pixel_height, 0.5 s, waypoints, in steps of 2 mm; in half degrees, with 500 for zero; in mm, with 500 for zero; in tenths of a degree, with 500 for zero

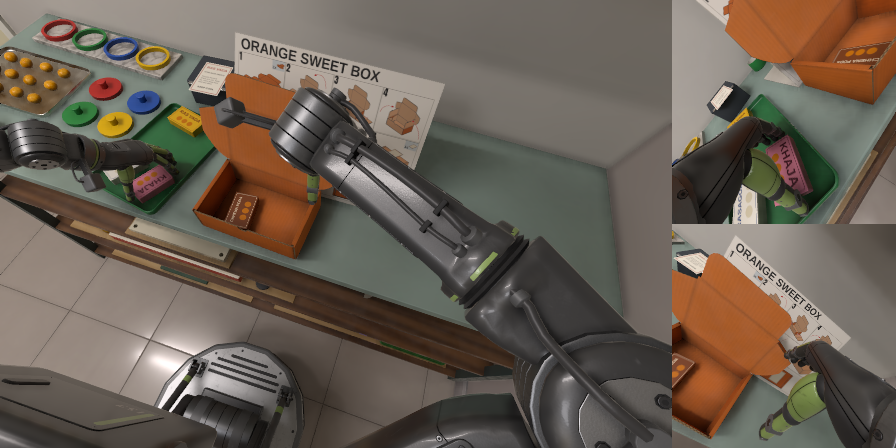R 7 422 324, 0 100 1, 29 -1 96, 96, tips 15 -13 123, 21 105 124, 4 107 125, -12 107 122, -28 101 104. L -383 624 421, -1 100 0, -66 -1 -75, 96, tips 14 12 123, 21 -100 126, 4 -101 126, -13 -101 122, -28 -100 104. Base. Camera 1510, 6 89 46, 100 -6 0

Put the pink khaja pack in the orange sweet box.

R323168544500500500500i500500500m500500500r500501500l499503498 L152182441501500499475t501490502i500511500m500513499r501510500l500512504 B500500500
